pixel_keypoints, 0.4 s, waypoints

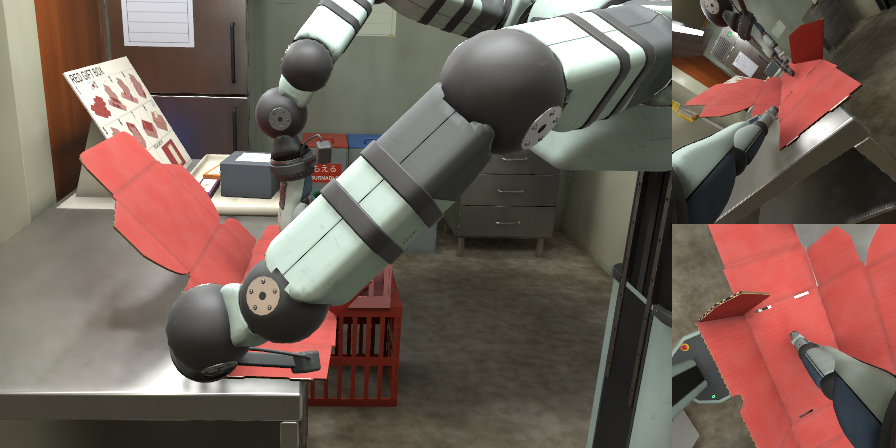R -6 28 964, 72 57 40, -64 76 8, 24, tips 46 87 62, 22 121 82, 4 127 86, -15 122 82. L -128 181 711, -8 85 53, 25 53 -81, 25, tips 47 -87 62, 23 -121 81, 3 -129 86, -15 -121 82. Base. Camera 1244, 2 -95 -31

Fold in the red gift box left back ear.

R432468505508514503487553504t500500501i500500500m501504495r500499500 L356590583361735577359699569t500500500i500500500m501501500r499500500 B500500500
